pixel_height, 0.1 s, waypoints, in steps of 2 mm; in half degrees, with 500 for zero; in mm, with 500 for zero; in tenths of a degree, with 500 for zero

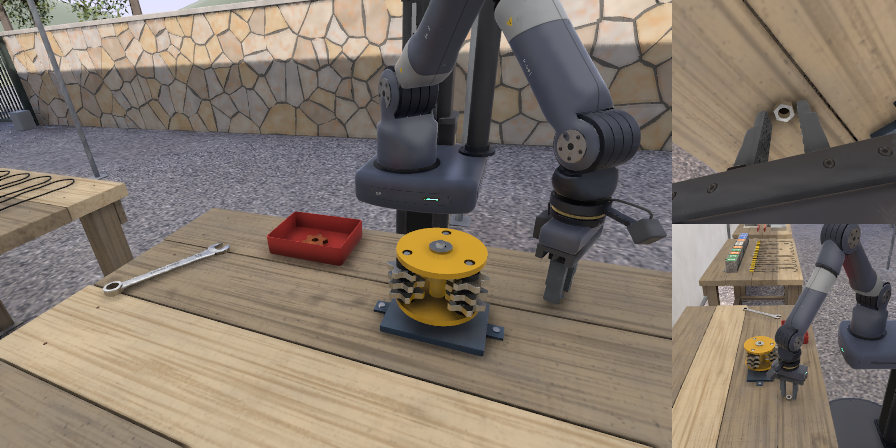R 308 368 458, 0 100 0, -74 0 -67, 30. Base. Camera 1210, -3 46 89, 100 7 0

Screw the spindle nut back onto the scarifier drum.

R556291417500500501500 B500500500
